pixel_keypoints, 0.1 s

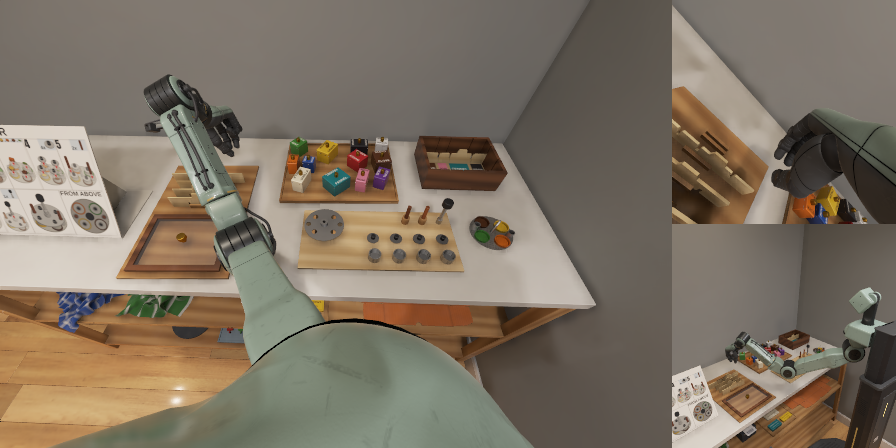R -322 -234 792, 19 54 82, -5 -83 55, 16, tips 19 39 148, 31 73 150, 8 74 150, -13 48 79. Base. Head 11 53. Camera 623, 0 -60 -80

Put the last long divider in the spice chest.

R352343500377399501379388501t500499500m500500500r500500500
